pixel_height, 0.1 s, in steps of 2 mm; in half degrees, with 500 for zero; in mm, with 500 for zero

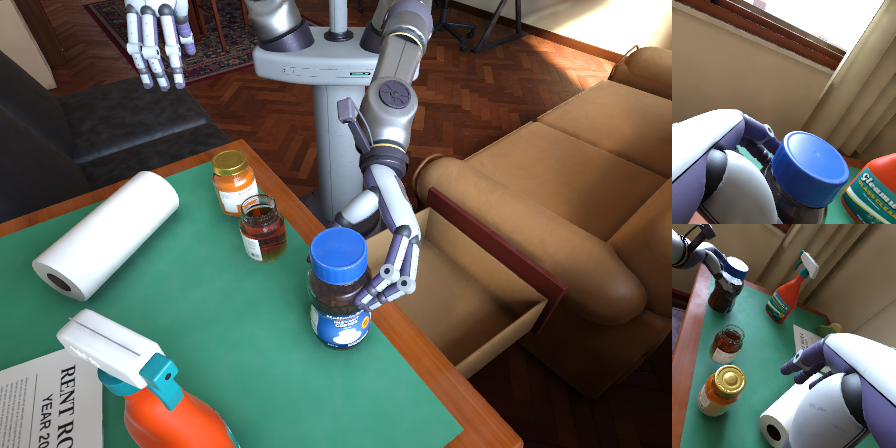R -256 257 637, 0 100 0, 3 0 -100, 106, tips 16 -12 136, 28 115 137, 5 116 138, -18 116 134. L -1 385 299, -63 52 -57, -67 0 74, 72, tips 17 -5 137, 26 -92 138, 6 -95 138, -15 -90 134. Camera 1255, -2 70 71, 100 3 0

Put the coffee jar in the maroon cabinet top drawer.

L343273438500500500484t502460494i498524496m500515497r500506499
